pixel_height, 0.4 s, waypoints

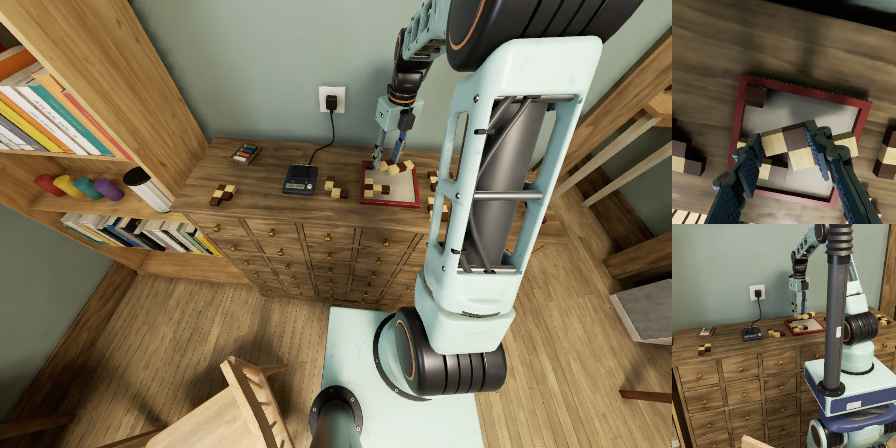R 155 470 541, -1 100 0, 93 1 37, 50. Base. Head 6 57. Camera 547, 0 84 54, 100 0 0

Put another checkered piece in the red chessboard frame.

R398166072500418500490 B500500500
